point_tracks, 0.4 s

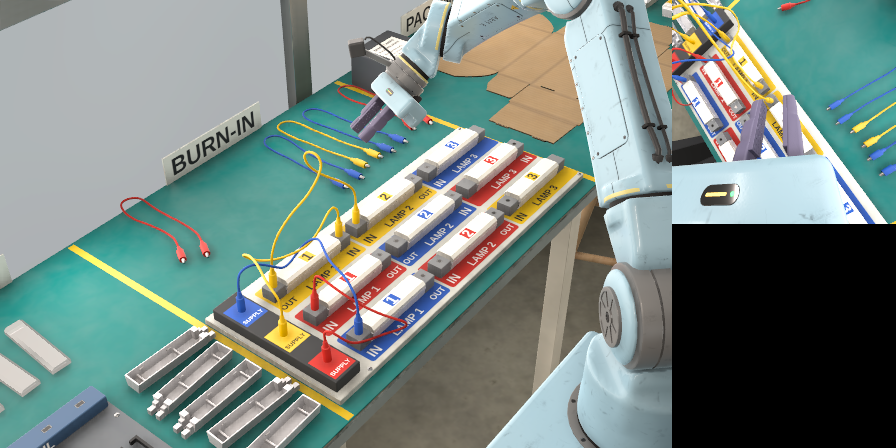R 38 -151 1476, -67 72 17, -38 -54 75, 21. Base. Camera 1750, -4 -79 -61
0: (413.0, 66.7, 1.455)
1: (364.8, 131.0, 1.461)
2: (354.3, 118.8, 1.492)
base: (0.000, 0.000, 0.000)

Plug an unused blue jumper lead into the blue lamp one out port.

0: (399.4, 52.0, 1.438)
1: (355.4, 119.2, 1.471)
2: (350.7, 106.4, 1.503)
